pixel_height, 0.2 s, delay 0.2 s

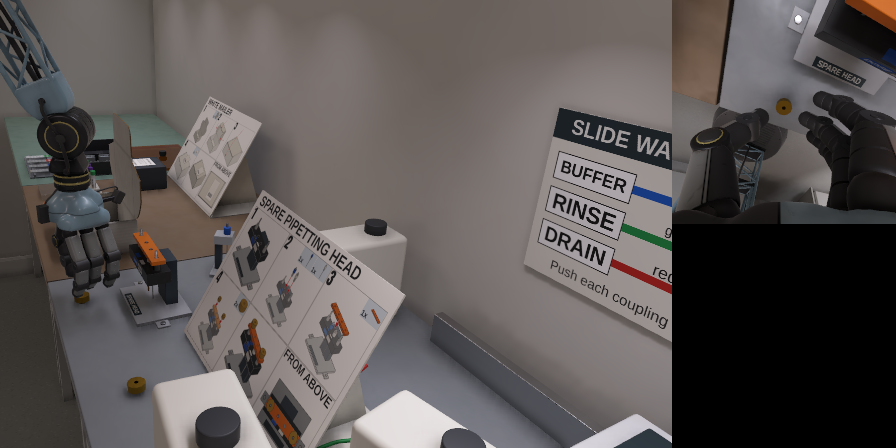R -454 528 972, 0 100 0, 77 0 -64, 40, tips 0 -33 176, 30 46 178, 0 31 178, -30 46 178. Camera 592, 3 37 93, 100 -8 0

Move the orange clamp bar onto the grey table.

R079257096499531501501t500500500i500500500m500500500r500500500
